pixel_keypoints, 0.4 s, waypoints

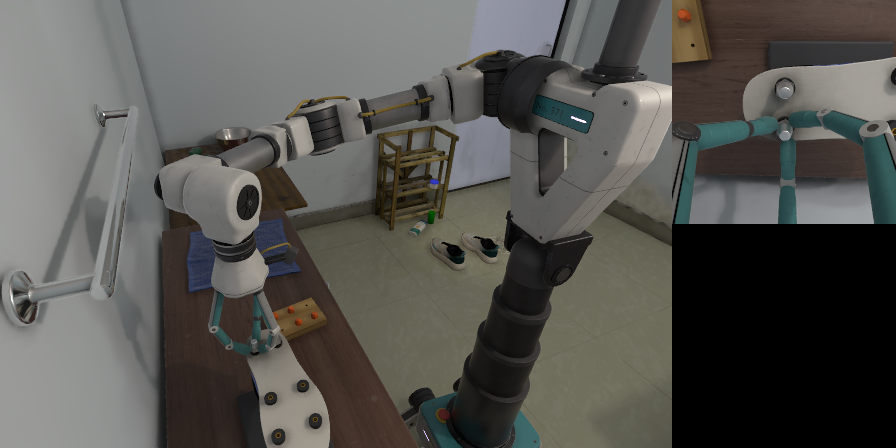R -143 210 657, 1 84 54, -11 54 -84, 15, tips 0 -13 198, 15 4 199, -9 10 199. Base. Camera 701, 0 -84 -54

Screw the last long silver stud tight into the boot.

R407584481418648490415680474t500494500i504505500m492501500 B500500500
